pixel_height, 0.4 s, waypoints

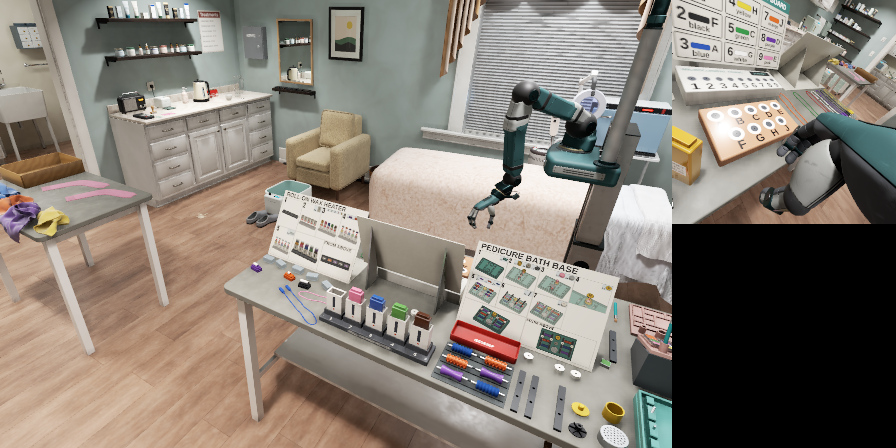R 651 808 1541, -1 97 -24, -100 1 5, 45, tips 15 17 124, 21 77 126, 4 77 125. Base. Camera 958, 1 46 89, 100 -1 0

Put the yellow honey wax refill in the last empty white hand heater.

R480225150500500500501t500500500i500500500m500500500 B481500500
